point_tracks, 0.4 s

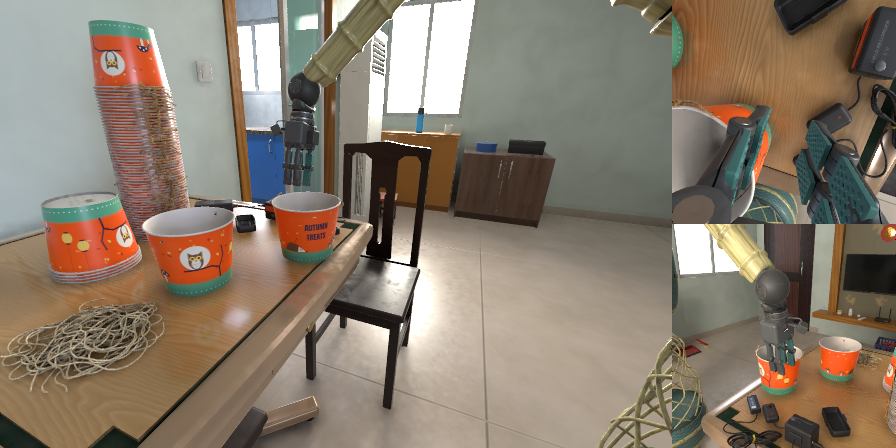R -106 -125 846, -10 98 17, 43 -11 90, 37. Camera 1101, 1 -94 -35
0: (300.0, 132.8, 0.825)
1: (290.6, 177.5, 0.820)
2: (301.9, 177.9, 0.871)

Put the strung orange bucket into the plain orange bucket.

0: (317.6, 124.4, 0.789)
1: (307.2, 171.2, 0.779)
2: (319.9, 172.0, 0.840)
